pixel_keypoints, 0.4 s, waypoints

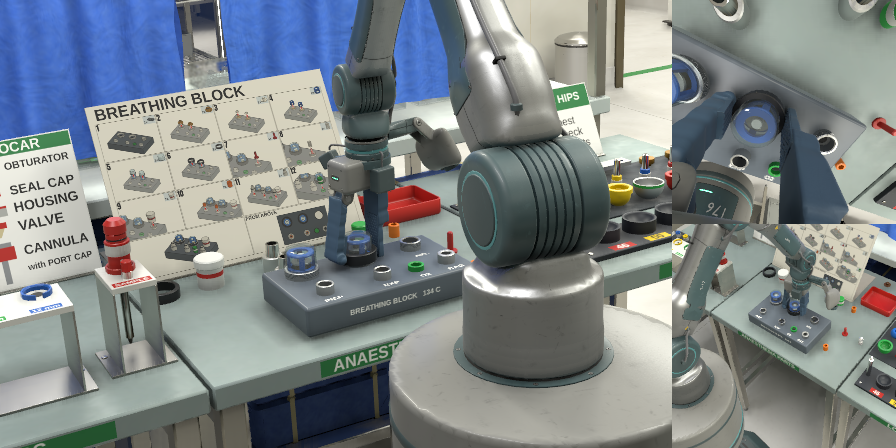R 55 36 1696, 6 94 34, 81 -25 54, 58. Base. Camera 673, -6 -94 -34

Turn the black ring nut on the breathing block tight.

R533421499512545498560524499 B500500500
